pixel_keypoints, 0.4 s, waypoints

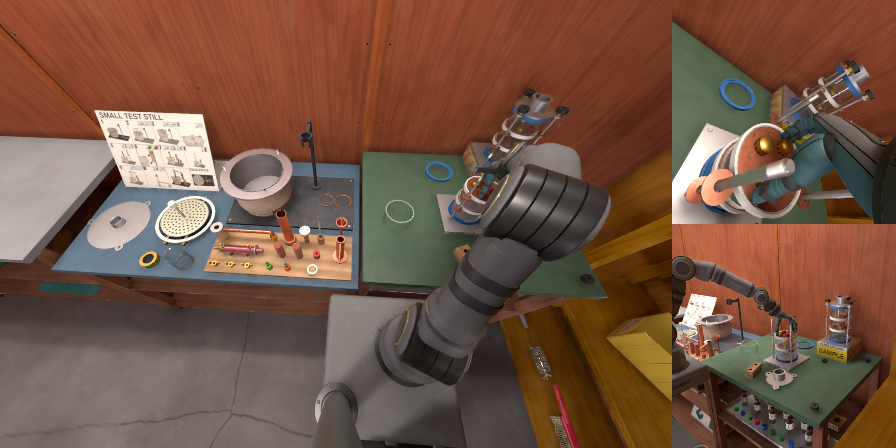R 455 -117 686, 6 54 84, 49 -75 45, 74, tips 13 -6 104, 18 80 106, 3 83 106. Base. Camera 667, 0 -54 -84

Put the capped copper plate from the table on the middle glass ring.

R676383462648451463654417471t500498499i500503500m500502500 B500500500
